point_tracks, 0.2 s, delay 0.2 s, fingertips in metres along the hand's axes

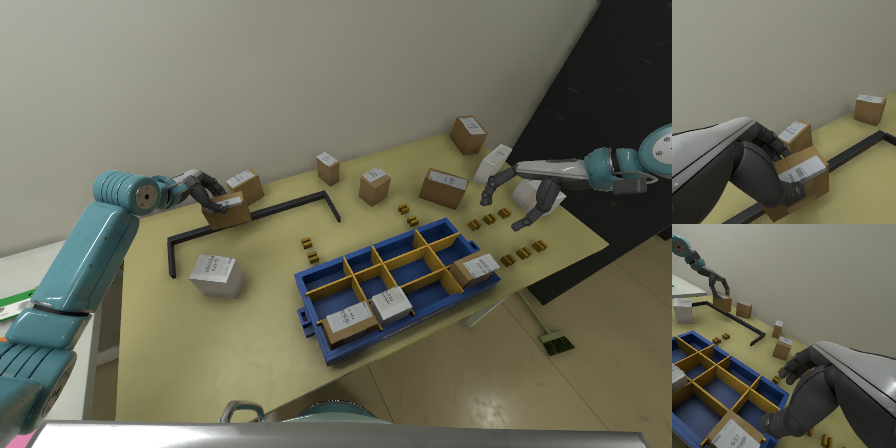R 318 -24 519, -33 72 62, -49 -69 54, 56, tips 15 12 124, 21 82 126, 4 82 125. L -278 -55 660, 44 42 79, 33 75 -58, 34, tips 15 -20 125, 21 -69 126, 4 -69 126. Base. Head 1 52. Camera 611, 0 -62 -79
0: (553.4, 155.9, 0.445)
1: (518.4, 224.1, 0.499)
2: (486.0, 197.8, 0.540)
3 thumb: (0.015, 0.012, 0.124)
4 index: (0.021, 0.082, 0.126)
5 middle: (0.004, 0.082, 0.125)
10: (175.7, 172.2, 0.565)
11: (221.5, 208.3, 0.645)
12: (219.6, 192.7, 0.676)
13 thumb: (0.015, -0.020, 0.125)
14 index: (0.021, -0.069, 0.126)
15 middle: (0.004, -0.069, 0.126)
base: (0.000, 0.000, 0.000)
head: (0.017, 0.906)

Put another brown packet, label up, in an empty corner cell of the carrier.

0: (553.4, 155.9, 0.445)
1: (518.5, 224.2, 0.499)
2: (486.0, 197.8, 0.540)
3 thumb: (0.016, 0.011, 0.125)
5 middle: (0.004, 0.083, 0.125)
10: (206.4, 187.0, 0.523)
11: (251.1, 221.0, 0.607)
12: (248.2, 208.6, 0.630)
13 thumb: (0.016, -0.031, 0.123)
14 index: (0.021, -0.063, 0.124)
15 middle: (0.004, -0.065, 0.124)
head: (0.015, 0.907)
